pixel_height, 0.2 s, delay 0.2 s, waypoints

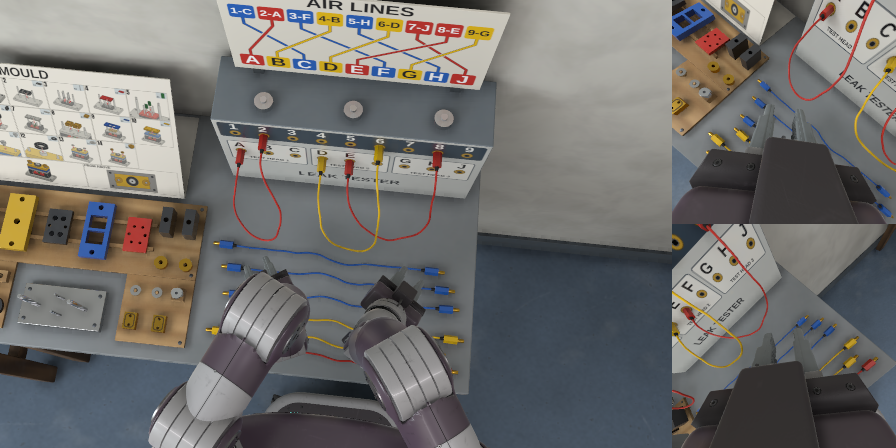R 127 1282 264, 36 71 61, 77 14 -62, 27. L -148 1317 294, -28 69 67, 90 -5 43, 27. Base. Camera 1487, 0 96 28, 100 0 0

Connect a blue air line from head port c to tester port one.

R420285155496535496500 L240268134499466501500 B500499500
